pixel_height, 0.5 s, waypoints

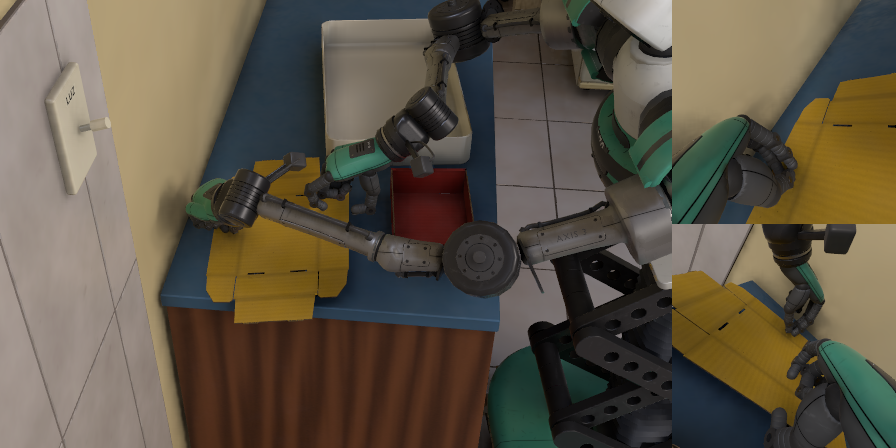R 0 948 1145, -18 98 -1, -98 -18 -3, 21, tips 17 23 107, 17 75 108, 6 43 74, -10 40 66, -21 39 60. L -170 966 1133, 8 96 26, 65 15 -74, 0, tips 16 -44 122, 24 -56 125, 6 -53 122, -10 -41 61, -21 -40 56. Base. Camera 981, 0 65 76, 100 1 0

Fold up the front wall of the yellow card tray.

R323221002500500506507t499494500i499502500m499500500r500500501l500500500 L231221026499501499503t499505502i500499500m500498502r500500501l500501501 B500500500
